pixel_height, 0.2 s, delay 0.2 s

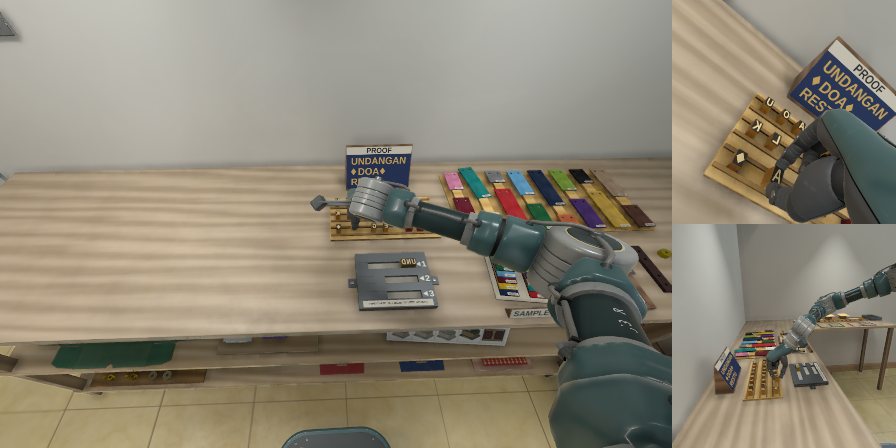R 47 589 478, -1 100 1, -3 -1 100, 6, tips 15 31 124, 16 59 126, 6 44 69, -10 40 61, -21 39 55. Base. Camera 652, 0 78 62, 100 0 0

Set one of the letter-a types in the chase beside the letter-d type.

R375236067510501501494t501512497i501489497m500500496r500501496l500501497 B500500500
